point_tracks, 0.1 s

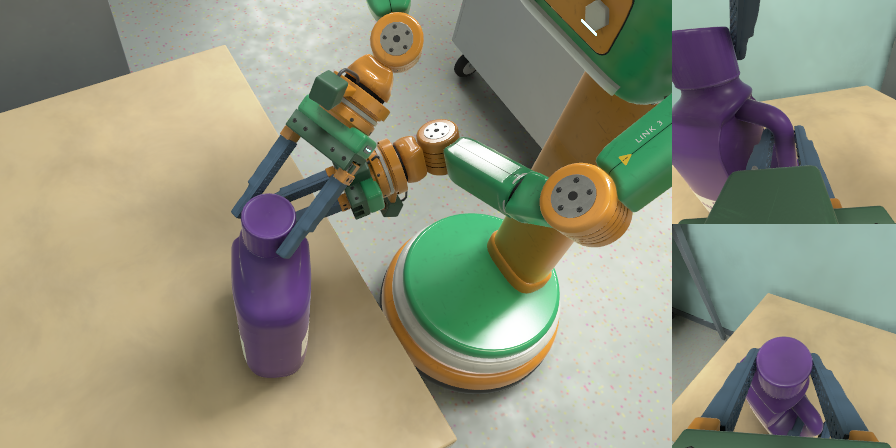R -73 3 653, -59 79 15, -73 -60 32, 57. L -83 -9 768, -93 37 -1, -33 -82 47, 24. Camera 834, 6 -52 -85
0: (332.1, 131.9, 0.635)
1: (290.8, 248.2, 0.641)
2: (239.7, 203.9, 0.666)
10: (357.8, 179.2, 0.769)
11: (262.4, 201.4, 0.779)
12: (272.4, 230.3, 0.758)

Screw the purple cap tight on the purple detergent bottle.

0: (341.7, 138.2, 0.631)
1: (285.6, 246.6, 0.642)
2: (247.1, 203.1, 0.667)
10: (357.3, 179.9, 0.768)
11: (264.5, 209.9, 0.773)
12: (269.1, 223.1, 0.763)
